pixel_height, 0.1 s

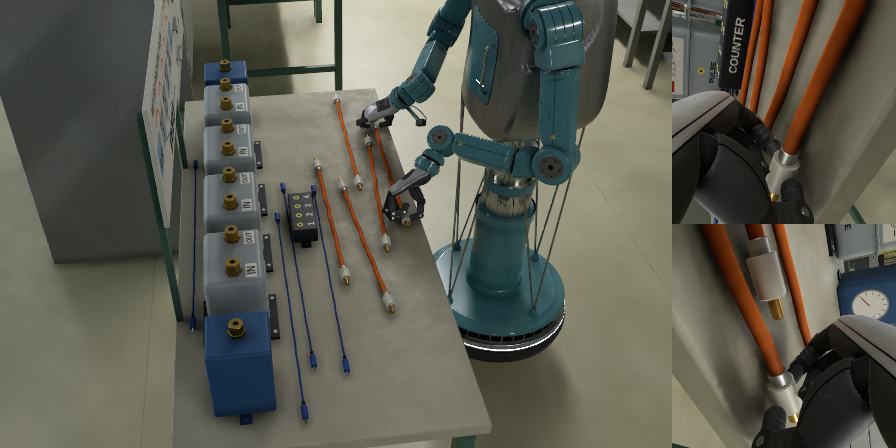R 103 1202 1931, -8 84 54, -99 0 -14, 13, tips 18 26 106, 17 66 108, 6 43 74. L 164 1203 1478, 7 84 -54, 99 0 13, 9, tips 18 -30 107, 18 -63 109, 6 -44 74. Base. Camera 1204, 0 63 78, 100 1 0

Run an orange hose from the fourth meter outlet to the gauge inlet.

R373125002500500500496t500502500i501495500m500500500 L404222001500500500491t500494496i501508495m500500498
